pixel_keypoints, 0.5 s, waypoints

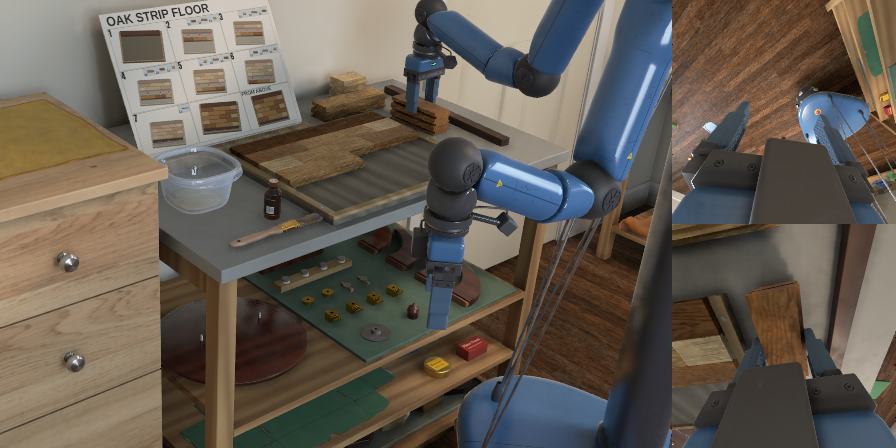R 204 -287 2311, -7 89 45, 72 -27 64, 56. L 149 116 1430, -7 89 45, 7 -45 89, 94. Base. Camera 1626, 7 -89 -45

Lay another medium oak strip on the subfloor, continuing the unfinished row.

R589242494573318496592310492 L608508500 B500500500
